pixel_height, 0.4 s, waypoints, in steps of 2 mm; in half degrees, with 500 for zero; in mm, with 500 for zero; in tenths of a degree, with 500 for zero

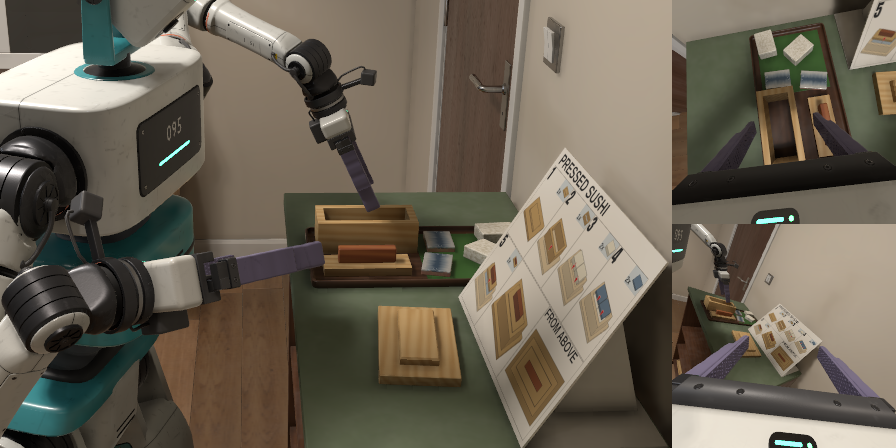R -62 455 962, 69 14 71, 69 -40 -60, 128. L 74 651 1679, 42 91 2, 6 0 -100, 106. Base. Camera 1605, 1 39 92, 100 -3 0

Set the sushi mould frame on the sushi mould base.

R265261575 L365194472500497500500 B500500500
